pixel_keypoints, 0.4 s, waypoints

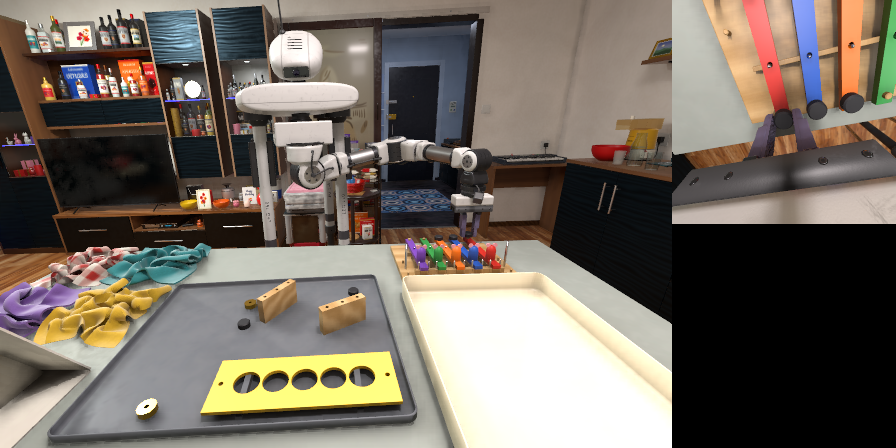R 414 27 949, 4 95 32, -100 3 2, 24. Base. Camera 411, -4 -94 -33

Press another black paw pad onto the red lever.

R631462523632517508626518508
